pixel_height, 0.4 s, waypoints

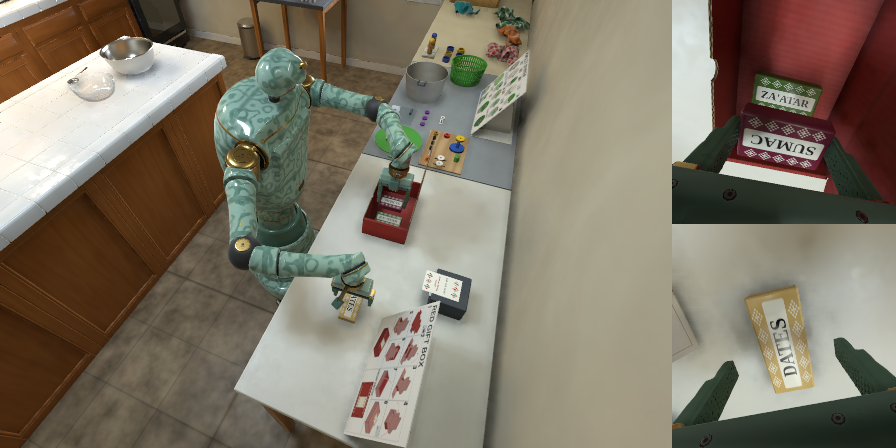R 46 975 481, 3 100 8, -94 0 33, 101. L 197 913 829, -7 98 -19, 94 0 -34, 84. Base. Camera 1030, -1 78 62, 100 1 0

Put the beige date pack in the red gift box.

R352300018500501500460 L388212056500500500481 B500500500
